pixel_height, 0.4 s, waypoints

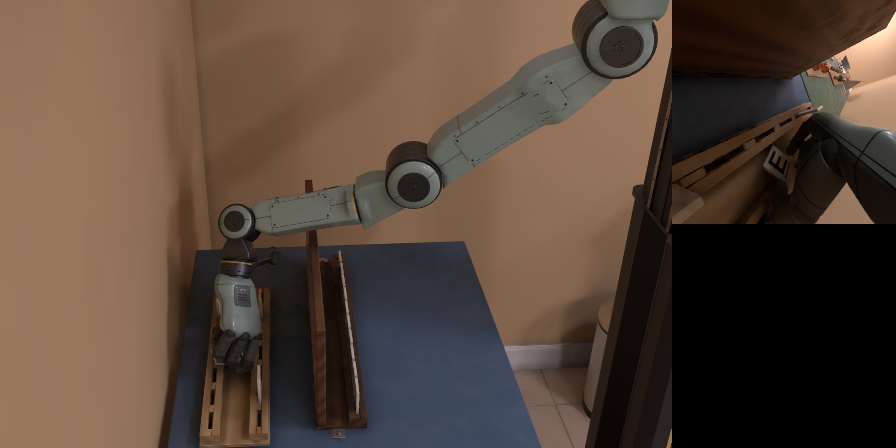R -211 1040 1272, -41 91 -7, 39 11 -91, 28, tips 21 23 128, 22 90 130, 8 52 90, -14 49 80. Camera 1060, 0 50 86, 100 0 0

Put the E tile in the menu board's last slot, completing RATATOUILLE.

R225359018500500500493t501504501i501494500m500500500r500499500
